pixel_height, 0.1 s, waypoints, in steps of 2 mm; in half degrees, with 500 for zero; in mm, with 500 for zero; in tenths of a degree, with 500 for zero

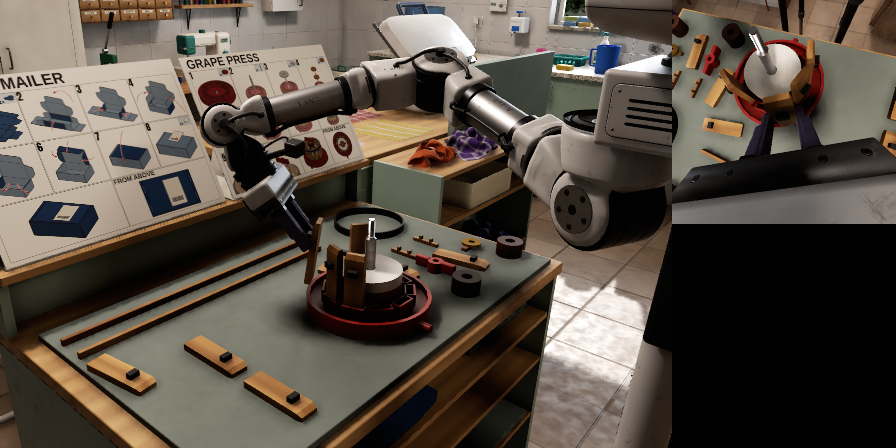R -40 393 909, 59 80 -10, -16 0 -99, 31. Base. Camera 1412, 1 37 93, 100 -2 0

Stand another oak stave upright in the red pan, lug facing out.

R318234512498492485470 B500500500
